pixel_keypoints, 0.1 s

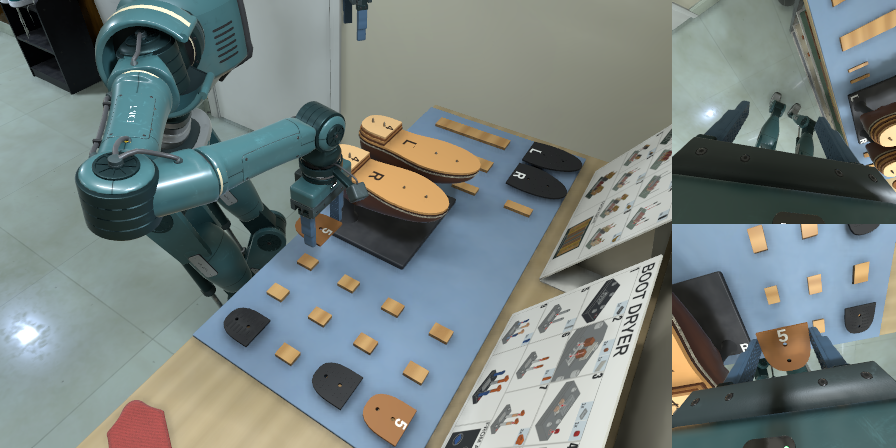R -22 4 894, 1 72 70, -57 58 -58, 67. L 44 -477 1213, 2 71 70, 29 67 -68, 92. Base. Camera 786, 0 -72 -70

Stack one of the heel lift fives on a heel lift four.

R503383504516448501491485506 L518134500 B500500500
